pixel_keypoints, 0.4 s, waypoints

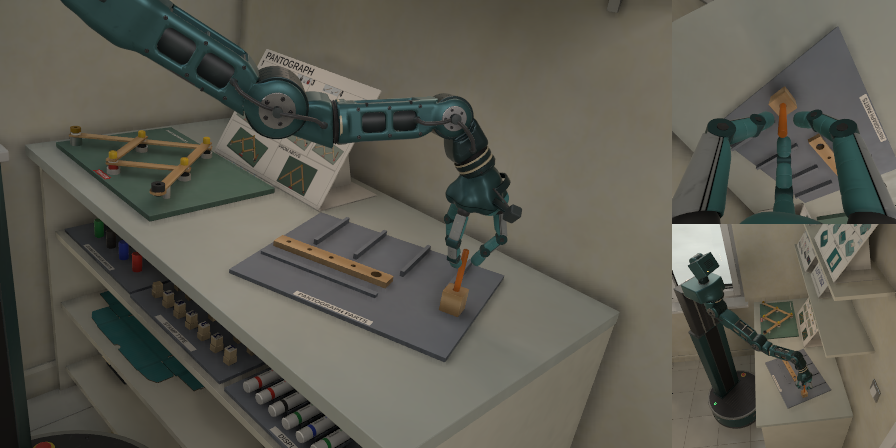R 214 52 1100, -12 89 43, -99 -16 5, 28, tips 0 -22 152, 19 11 152, -19 11 152. Base. Camera 1393, 12 -90 -43

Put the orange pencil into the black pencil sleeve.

R636473512637572512606564512t500500500i500500500m500500500 B500500500
